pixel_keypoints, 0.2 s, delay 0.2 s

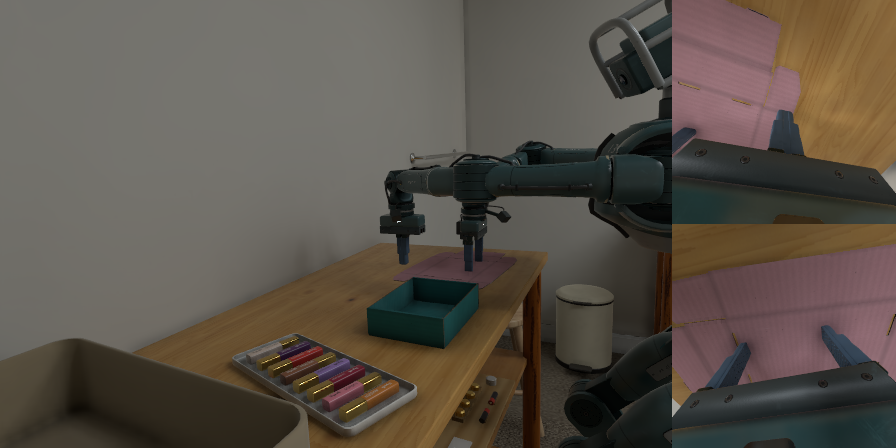R 382 105 1237, 5 99 16, -51 17 -84, 100. L 182 95 1196, 7 99 16, -86 -2 52, 0. Base. Camera 1113, -7 -99 -15

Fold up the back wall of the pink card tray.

R626487518634543514619557519 L564486501561551502571552499 B500500500
